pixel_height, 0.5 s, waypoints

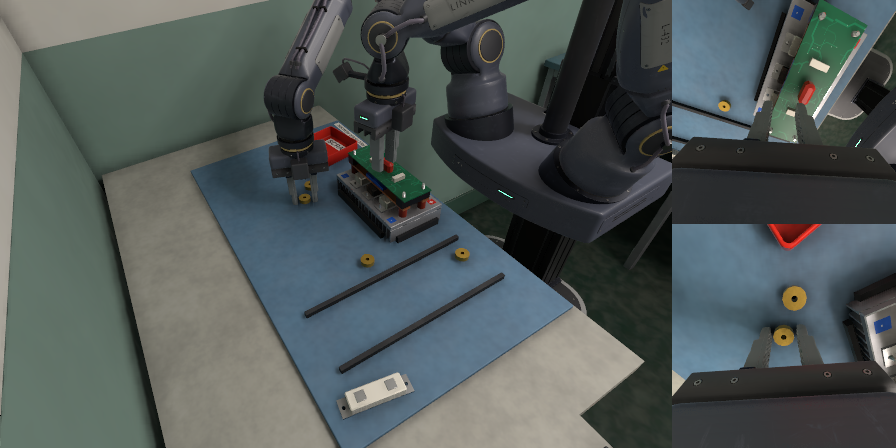R -100 529 659, 0 100 0, 99 0 13, 31. L 62 412 610, 0 100 0, 68 1 73, 28. Base. Camera 551, -4 68 73, 100 6 0

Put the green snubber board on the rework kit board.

R304196023 L386148140500534500500 B500500500
